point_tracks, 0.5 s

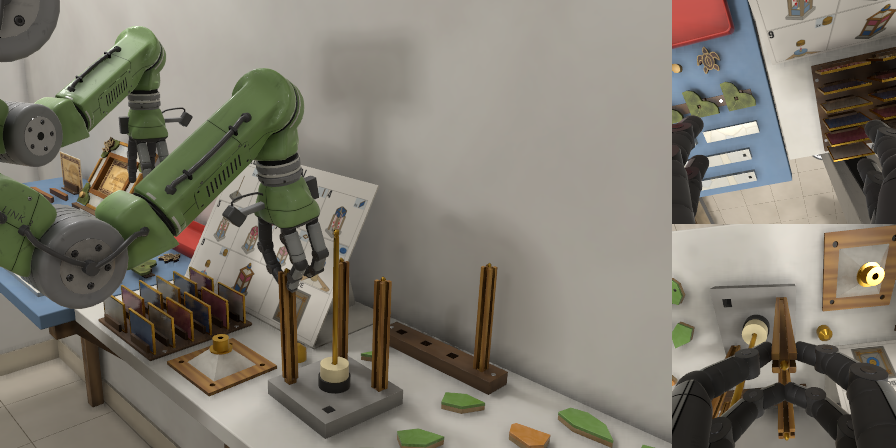R -56 72 984, 12 90 42, -61 -27 74, 11, tips 19 -13 146, 18 14 146, -18 6 143, -18 -5 143. L -365 -79 1350, -1 95 30, 47 27 -84, 126, tips 18 74 147, 18 -74 147, -18 -74 147, -18 74 147. Base. Camera 561, 1 -95 -30
0: (283.2, 197.1, 0.933)
1: (302.4, 277.1, 0.973)
2: (290.0, 270.0, 0.996)
3: (0.019, -0.013, 0.146)
4: (0.018, 0.014, 0.146)
5: (-0.018, 0.006, 0.143)
6: (-0.018, -0.005, 0.143)
10: (144.9, 121.9, 1.314)
11: (158.8, 191.5, 1.289)
12: (140.6, 174.9, 1.411)
13: (0.018, 0.074, 0.147)
14: (0.018, -0.074, 0.147)
15: (-0.018, -0.074, 0.147)
16: (-0.018, 0.074, 0.147)
base: (0.000, 0.000, 0.000)

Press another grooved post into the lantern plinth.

0: (283.0, 209.8, 0.939)
1: (299.8, 287.5, 0.983)
2: (291.9, 282.9, 0.998)
3: (0.019, 0.005, 0.136)
4: (0.017, -0.013, 0.132)
5: (-0.018, -0.012, 0.132)
6: (-0.018, 0.013, 0.133)
10: (144.8, 121.9, 1.314)
11: (158.7, 191.5, 1.289)
12: (140.5, 174.9, 1.412)
